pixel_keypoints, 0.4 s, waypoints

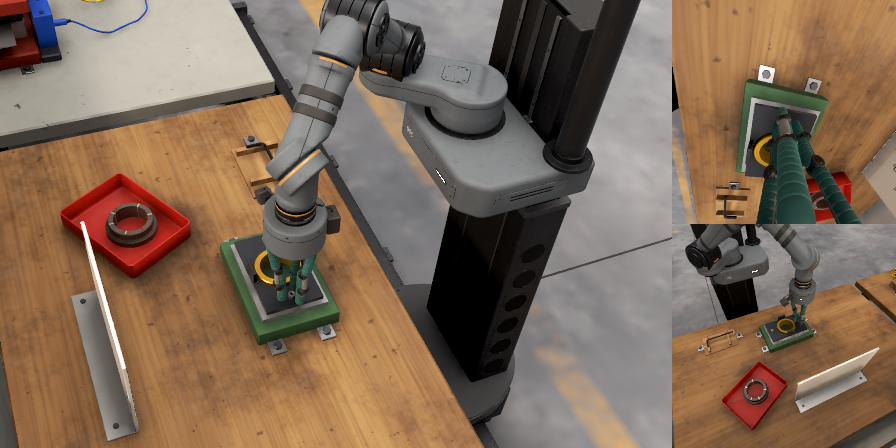R -75 115 1452, -6 68 73, -19 71 -68, 20. Base. Camera 1209, 6 -68 -73

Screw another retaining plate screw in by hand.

R457531499453587499458613500 B500500500
